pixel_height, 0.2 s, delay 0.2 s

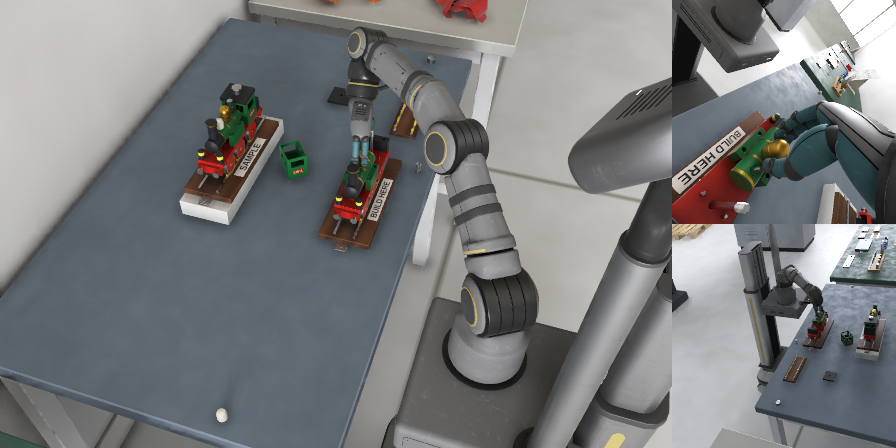R 45 924 1037, -1 100 0, -20 0 -98, 28, tips 13 19 104, 20 59 105, 5 59 105. Base. Camera 1061, -1 74 68, 100 1 0

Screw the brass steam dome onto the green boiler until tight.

R361154138500500499494t500505500i500495500m500496500 B500500500
